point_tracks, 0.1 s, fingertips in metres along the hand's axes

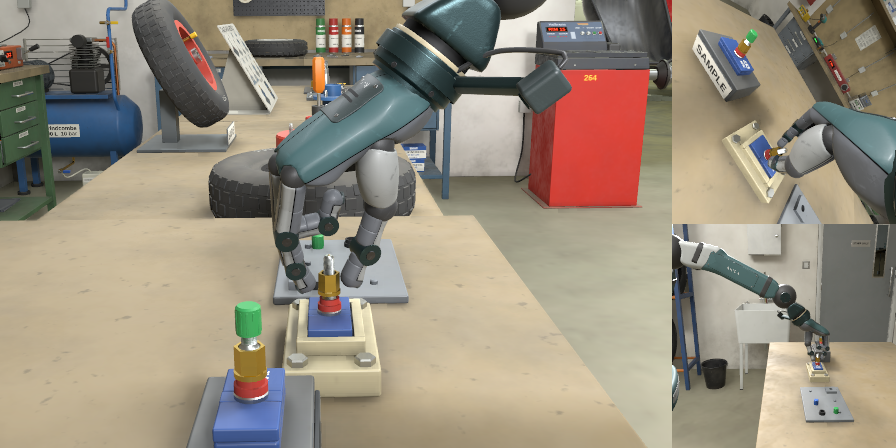R -5 33 536, -4 91 40, -96 7 -27, 9, tips 15 30 125, 16 63 125, 7 44 68. Camera 240, -1 -96 -26
0: (334.7, 101.6, 0.488)
1: (347.2, 268.4, 0.540)
2: (307.7, 272.2, 0.532)
3 thumb: (0.015, 0.030, 0.125)
4 index: (0.016, 0.063, 0.125)
5 middle: (0.007, 0.044, 0.068)

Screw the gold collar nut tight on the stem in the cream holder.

0: (365.2, 115.9, 0.470)
1: (345.4, 267.4, 0.542)
2: (310.9, 274.0, 0.528)
3 thumb: (0.015, 0.031, 0.125)
5 middle: (0.007, 0.042, 0.072)
